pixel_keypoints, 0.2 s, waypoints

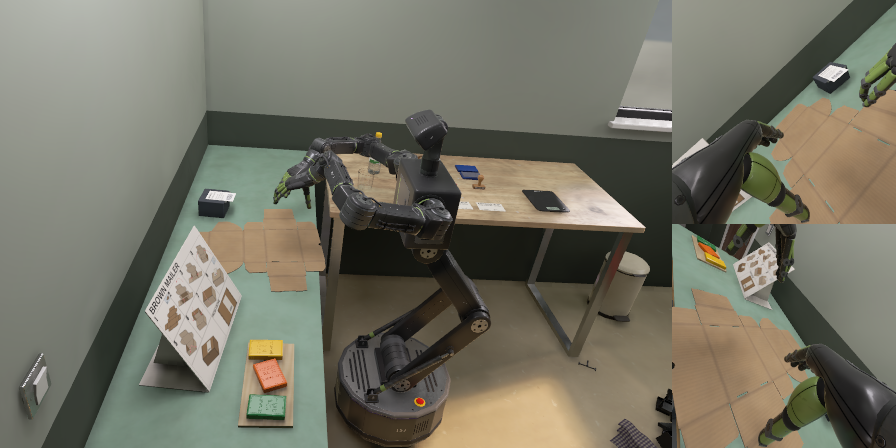R -167 -124 2134, -24 90 35, -66 11 -74, 96, tips 15 -12 123, 21 106 124, 4 106 125, -13 107 122, -28 104 102. L -155 -79 1885, -19 83 52, 97 23 -2, 96, tips 15 12 123, 21 -106 124, 4 -106 125, -13 -107 122, -28 -104 102. Base. Camera 1130, 9 -86 -50

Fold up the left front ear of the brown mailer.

R459415510463454509443456510t500500500i500500500r500500500 L461444491469494491439479494 B500500500
